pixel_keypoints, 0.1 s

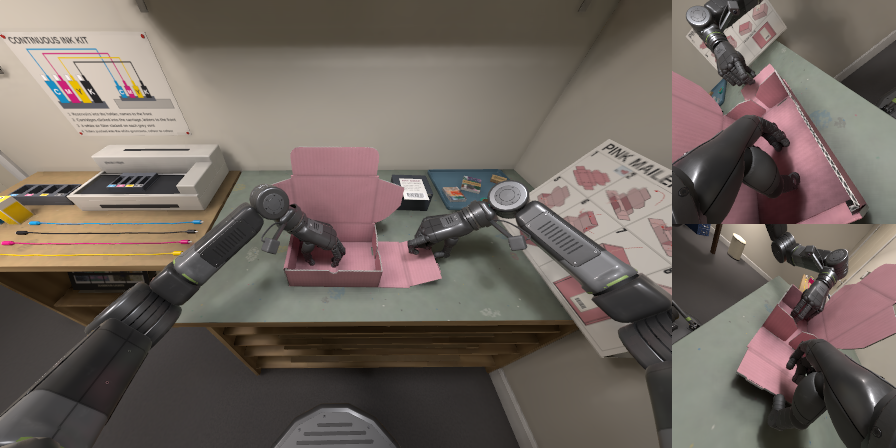R 233 83 591, -16 70 70, -99 -13 -9, 26, tips 17 18 107, 16 74 108, 6 44 75, -10 40 66, -21 39 60. L -34 100 597, 1 71 71, -100 0 2, 42, tips 16 -18 124, 22 -75 126, 5 -75 125, -9 -38 58, -21 -38 54. Base. Head -1 38. Camera 509, 0 -71 -70

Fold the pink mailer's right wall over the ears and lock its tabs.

R611493486589543486576539482t500507497i500500500m500500500r500500500l501500499 L484516519477560515494560516t499494499i501503500r500500500l500500500 B500500500 E500500
